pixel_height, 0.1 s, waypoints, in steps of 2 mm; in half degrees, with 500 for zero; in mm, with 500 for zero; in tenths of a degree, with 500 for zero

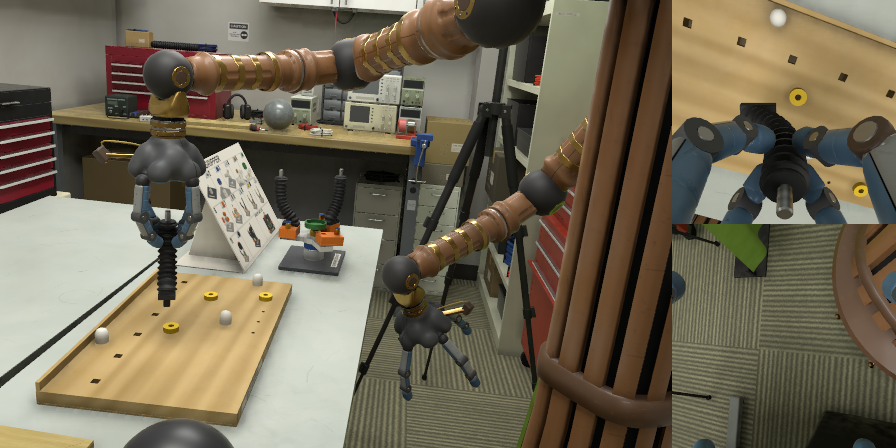R 289 691 1278, 43 85 30, -66 52 -54, 195, tips 0 -110 179, 109 0 179, 0 109 179, -109 0 179. L -280 346 1040, -1 100 0, -85 -1 52, 27, tips 0 23 178, 24 0 178, 0 -23 178, -23 0 178. Base. Camera 1311, 2 28 96, 100 -7 0

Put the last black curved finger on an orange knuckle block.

R437360310500500500500i500500500m500500500r500500500 L186225487501531499486t500482490i473500484m501527484r525500485 B500499500
